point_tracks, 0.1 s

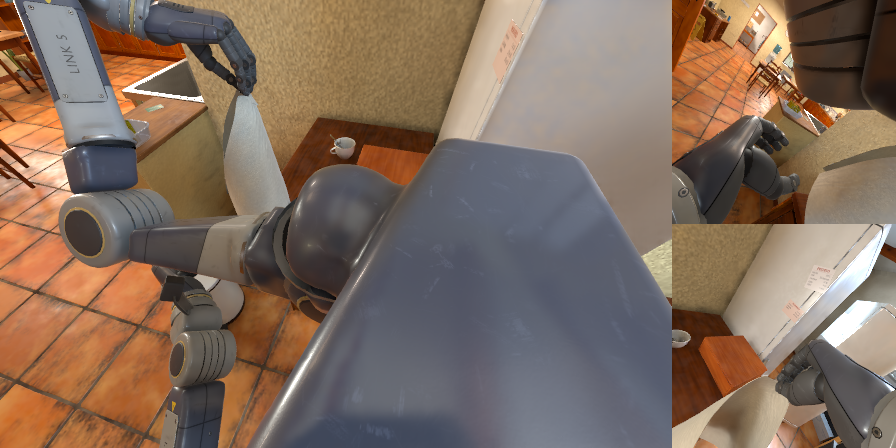R -163 -245 435, 35 51 78, 89 -44 -11, 0, tips 14 42 124, 17 56 126, 4 53 126, -12 48 122, -27 50 109. L -281 34 507, 9 -64 77, 100 8 -5, 45, tips 15 -17 124, 21 -77 126, 4 -77 125, -12 -78 122, -28 -80 109. Camera 620, 0 -65 -76
0: (185.1, -1.2, 0.341)
1: (236.8, 85.5, 0.436)
2: (246.5, 79.7, 0.434)
3: (0.014, 0.042, 0.124)
4: (0.017, 0.056, 0.126)
5: (0.004, 0.053, 0.126)
6: (-0.012, 0.048, 0.122)
7: (-0.027, 0.050, 0.109)
10: (159.6, 289.5, 0.415)
11: (212.3, 241.1, 0.505)
12: (181.2, 238.5, 0.509)
13: (0.015, -0.017, 0.124)
14: (0.021, -0.077, 0.126)
15: (0.004, -0.077, 0.125)
16: (-0.012, -0.078, 0.122)
17: (-0.028, -0.080, 0.109)

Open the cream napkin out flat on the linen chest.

0: (185.4, -1.3, 0.341)
1: (236.9, 85.4, 0.436)
2: (246.7, 79.6, 0.434)
3: (0.019, 0.072, 0.109)
4: (0.020, 0.038, 0.118)
5: (0.005, 0.045, 0.121)
10: (159.5, 288.4, 0.416)
11: (212.0, 240.4, 0.506)
12: (181.7, 237.8, 0.510)
13: (0.015, -0.018, 0.124)
14: (0.021, -0.075, 0.126)
15: (0.004, -0.075, 0.125)
16: (-0.012, -0.076, 0.122)
17: (-0.028, -0.077, 0.109)
